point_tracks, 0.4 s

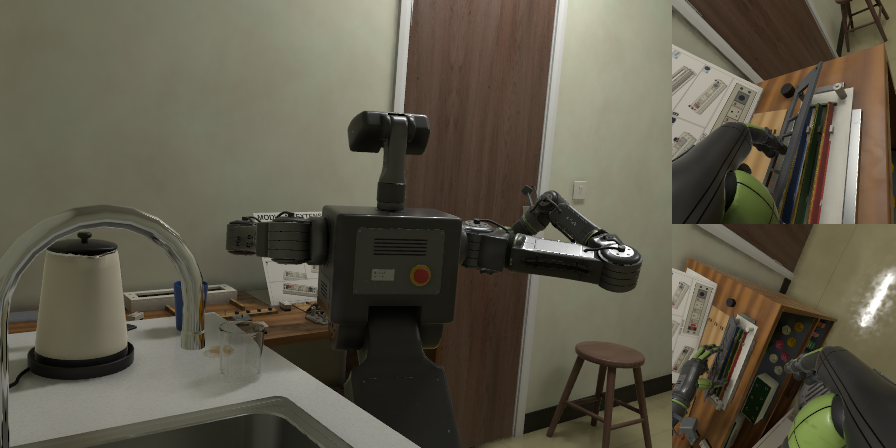R 387 67 1782, -97 24 -4, 15 73 67, 96, tips 15 -12 123, 21 106 124, 4 106 125, -13 107 122, -28 104 102. L 78 227 1946, -5 98 18, -32 16 -94, 85, tips 15 2 124, 23 -95 125, 6 -102 124, -10 -41 66, -21 -39 60. Base. Camera 534, 6 -99 -14
0: (520.7, 237.1, 1.787)
1: (478.0, 232.4, 1.743)
2: (478.3, 262.6, 1.820)
3: (0.015, -0.012, 0.123)
4: (0.021, 0.106, 0.124)
5: (0.004, 0.106, 0.125)
6: (-0.013, 0.107, 0.122)
7: (-0.028, 0.104, 0.102)
10: (363.5, 260.4, 1.924)
11: (356.2, 304.8, 1.897)
12: (366.1, 295.3, 1.995)
13: (0.015, 0.002, 0.124)
14: (0.023, -0.095, 0.125)
15: (0.006, -0.102, 0.124)
16: (-0.010, -0.041, 0.066)
17: (-0.021, -0.039, 0.060)
base: (0.000, 0.000, 0.000)

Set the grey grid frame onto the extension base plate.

0: (520.6, 237.1, 1.787)
1: (477.9, 232.4, 1.743)
2: (478.3, 262.6, 1.820)
10: (363.3, 265.2, 1.926)
11: (356.3, 308.6, 1.900)
12: (365.0, 301.5, 1.985)
13: (0.015, 0.003, 0.125)
15: (0.007, -0.081, 0.126)
16: (-0.010, -0.041, 0.065)
